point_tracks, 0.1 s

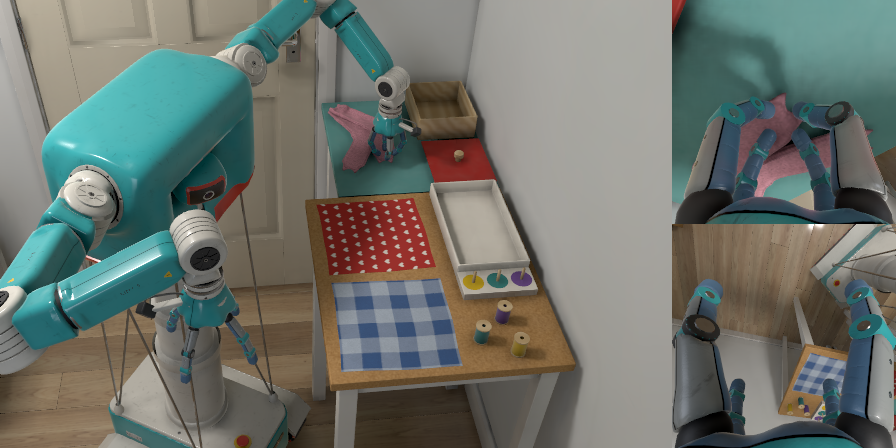R -194 183 1209, -3 74 67, 41 -60 68, 126, tips 0 -73 123, 72 0 123, 0 72 123, -72 0 123. L 135 -195 2090, -3 74 67, 8 67 -73, 27, tips 0 20 123, 20 0 123, 0 -20 123, -20 0 123. Base. Camera 1282, 3 -74 -67
0: (203.5, 287.9, 1.129)
1: (184.6, 375.3, 1.159)
2: (233.7, 308.9, 1.259)
3: (0.000, -0.073, 0.123)
4: (0.072, 0.000, 0.123)
5: (0.000, 0.072, 0.123)
6: (-0.072, 0.000, 0.123)
10: (388.7, 113.5, 2.009)
11: (386.4, 155.9, 2.073)
12: (384.2, 145.4, 2.107)
13: (0.000, 0.020, 0.123)
14: (0.020, 0.000, 0.123)
15: (0.000, -0.020, 0.123)
16: (-0.020, 0.000, 0.123)
base: (0.000, 0.000, 0.000)

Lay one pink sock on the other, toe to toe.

0: (203.4, 288.1, 1.129)
1: (184.5, 375.5, 1.159)
2: (233.7, 309.1, 1.259)
10: (387.7, 118.2, 2.020)
11: (385.5, 160.2, 2.084)
12: (383.2, 149.7, 2.118)
16: (-0.021, 0.000, 0.123)
